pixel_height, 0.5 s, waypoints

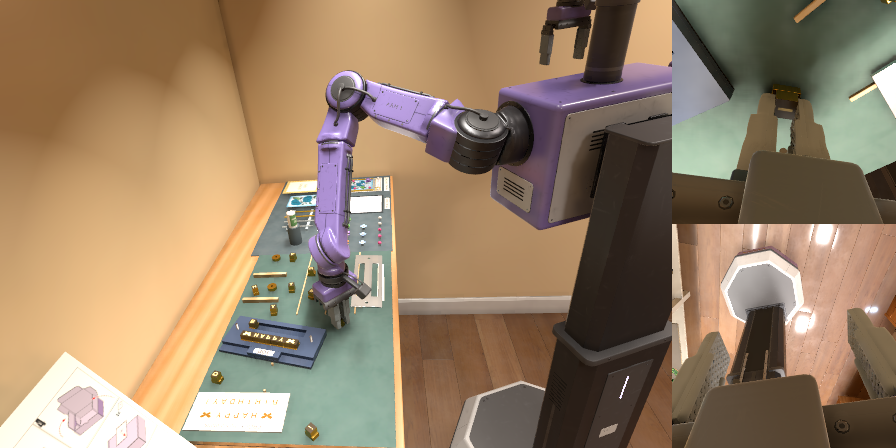R 581 230 1166, 0 100 0, 96 0 27, 94. L -67 690 733, 0 100 0, 81 -1 59, 15. Base. Camera 729, -6 50 86, 99 11 0

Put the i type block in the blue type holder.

R561056498 L332306079500495500485
